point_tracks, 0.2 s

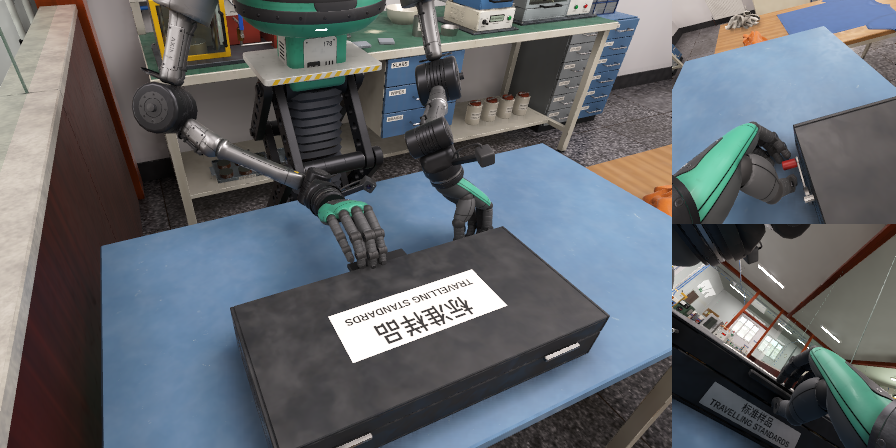R 60 59 689, 34 89 -31, 21 -39 -90, 20, tips 14 29 125, 21 64 125, 4 64 125, -13 65 121, -27 67 109. L 247 42 798, -2 98 18, -84 8 -54, 24, tips 15 -27 124, 21 -67 126, 4 -66 125, -13 -67 122, -28 -69 109. Base. Camera 546, 1 -79 -61
0: (346.6, 194.6, 0.726)
1: (369.1, 264.0, 0.707)
2: (376.5, 256.1, 0.671)
3: (0.014, 0.029, 0.125)
4: (0.021, 0.064, 0.125)
5: (0.004, 0.064, 0.125)
6: (-0.013, 0.065, 0.121)
7: (-0.027, 0.067, 0.109)
10: (473.7, 180.7, 0.777)
11: (460.7, 247.3, 0.786)
12: (476.8, 244.6, 0.810)
13: (0.015, -0.027, 0.124)
14: (0.021, -0.067, 0.126)
15: (0.004, -0.066, 0.125)
16: (-0.013, -0.067, 0.122)
17: (-0.028, -0.069, 0.109)
base: (0.000, 0.000, 0.000)

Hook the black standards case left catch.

0: (346.7, 195.2, 0.727)
1: (369.3, 264.4, 0.707)
2: (376.3, 257.0, 0.673)
3: (0.015, 0.030, 0.125)
4: (0.021, 0.063, 0.126)
5: (0.004, 0.062, 0.125)
10: (473.7, 180.6, 0.777)
11: (462.3, 246.9, 0.789)
12: (475.3, 244.7, 0.808)
13: (0.015, -0.031, 0.124)
14: (0.021, -0.061, 0.126)
15: (0.004, -0.061, 0.125)
16: (-0.013, -0.061, 0.122)
17: (-0.028, -0.064, 0.109)
